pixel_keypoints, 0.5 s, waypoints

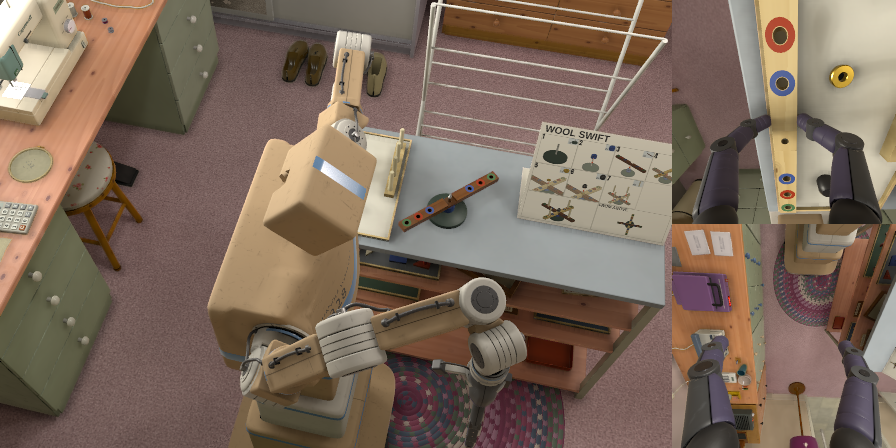R 247 311 1269, 3 54 84, 23 -82 52, 126, tips 0 -74 146, 0 74 147. L 20 -182 2205, 0 53 85, 97 20 -12, 28, tips 0 23 146, 0 -22 147. Base. Camera 1793, 0 -54 -84

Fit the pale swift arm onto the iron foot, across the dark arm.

R647724500632821500642704500t500500500i500500500 L506371496510409496501406495t500471486i500543474
